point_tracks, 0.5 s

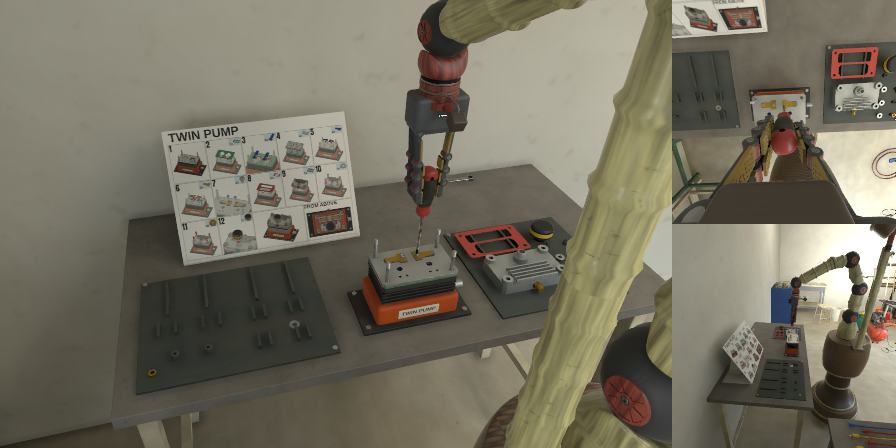R 163 -67 946, 0 80 59, 97 -15 21, 31. Base. Camera 1582, 0 -81 -59
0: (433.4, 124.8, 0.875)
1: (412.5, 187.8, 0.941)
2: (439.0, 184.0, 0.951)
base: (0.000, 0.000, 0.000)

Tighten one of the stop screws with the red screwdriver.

0: (431.0, 125.6, 0.876)
1: (411.8, 185.0, 0.951)
2: (435.5, 187.7, 0.944)
